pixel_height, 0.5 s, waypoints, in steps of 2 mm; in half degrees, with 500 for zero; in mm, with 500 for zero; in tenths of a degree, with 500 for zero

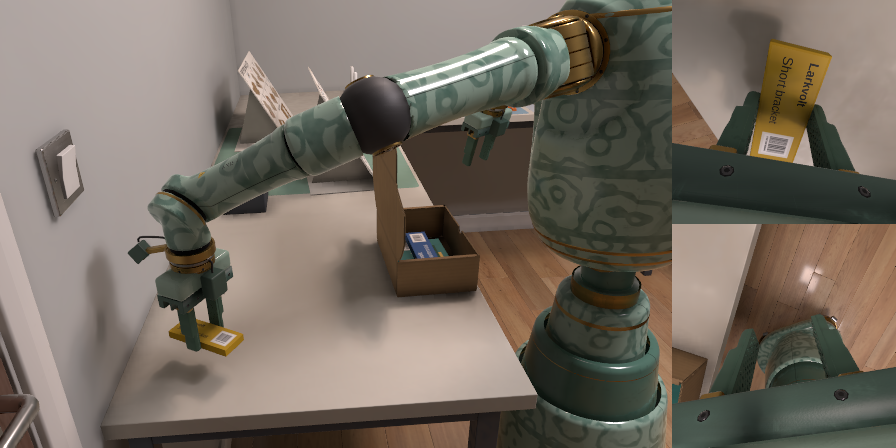R 316 434 1247, -14 97 19, 80 0 61, 50. L -218 507 691, 1 100 0, 46 0 89, 44. Base. Camera 1370, -2 43 90, 100 4 0

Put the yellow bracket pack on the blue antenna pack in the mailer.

R475156468 L204331431500500500498 B498496511
